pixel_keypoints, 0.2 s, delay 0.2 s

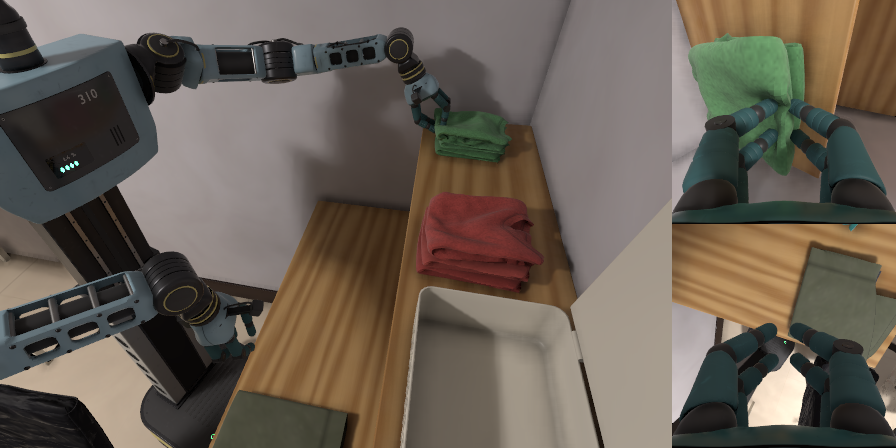R -175 213 692, 23 59 77, 5 78 -62, 12, tips 19 -14 131, 19 14 131, -19 14 131, -19 -14 131. L 268 -267 994, 53 71 46, -81 26 53, 8, tips 19 11 132, 19 -14 131, -19 -14 132, -19 15 131. Base. Camera 921, -5 -74 -67

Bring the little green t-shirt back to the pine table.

R372631500405661498403682503t500501500i500500500m500500500r500500500 L582287498598349496605345501t500492500i500508499m500509499r500493499 B500500500
